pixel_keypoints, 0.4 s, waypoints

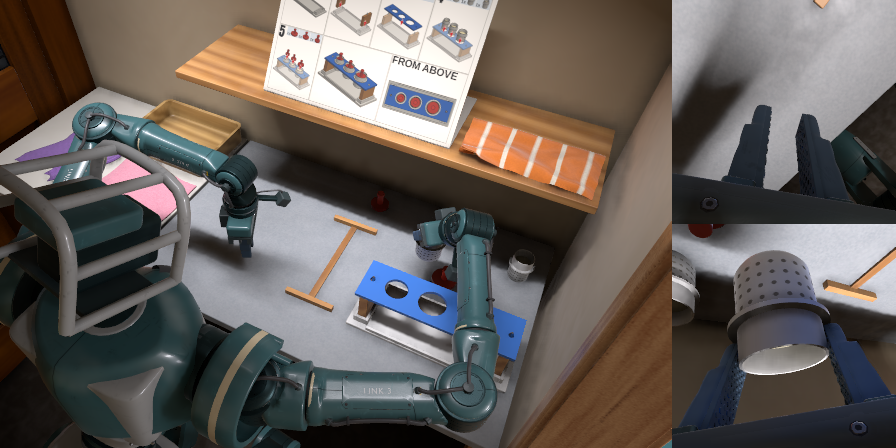R 208 20 1138, -17 6 98, -97 15 -17, 57. L -192 50 1141, -3 68 73, -2 73 -68, 20. Base. Camera 1012, 3 -68 -73

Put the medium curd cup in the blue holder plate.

R626585392618577404586586404 L406475500410544500412523500 B500500500
